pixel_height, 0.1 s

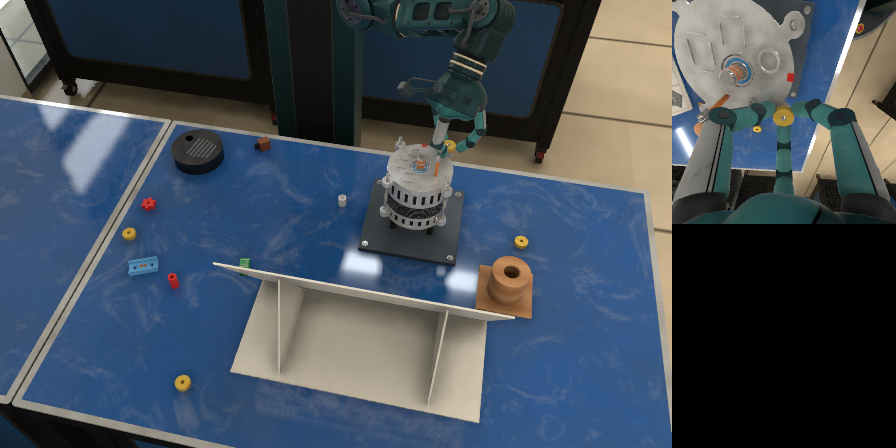R 201 805 837, 0 100 0, 59 0 80, 24, tips 0 -21 152, 17 10 152, -18 10 152. Base. Camera 981, -1 78 63, 100 1 0

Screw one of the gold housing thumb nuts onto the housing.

R448143176500445500501t500499500i500500500m499501500 B500500500
